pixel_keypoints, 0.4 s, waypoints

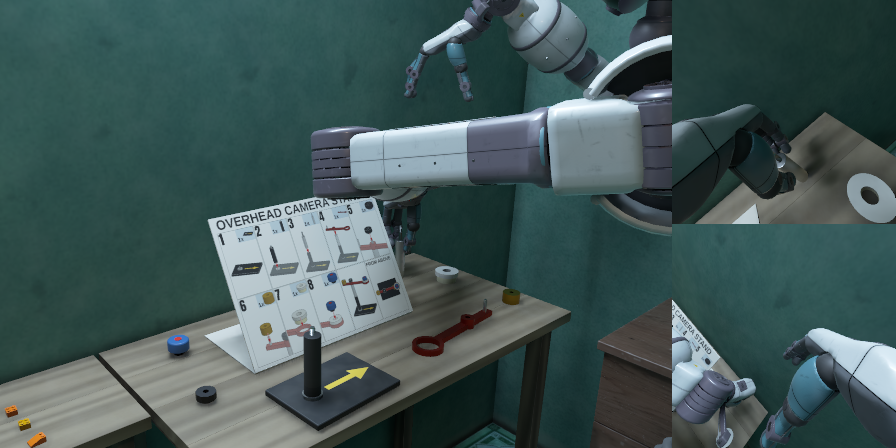R 242 -309 1488, -1 95 30, -86 -16 48, 119, tips 21 -14 152, 34 130 154, 9 130 155. L 164 48 1603, -1 95 31, 49 27 -83, 31, tips 21 -31 153, 33 -84 155, 9 -81 155. Camera 627, 1 -95 -31

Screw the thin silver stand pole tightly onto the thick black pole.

R604224500t500500500i500500500m499500500 L565459500567530504559523496t500494500i500508500m500510500
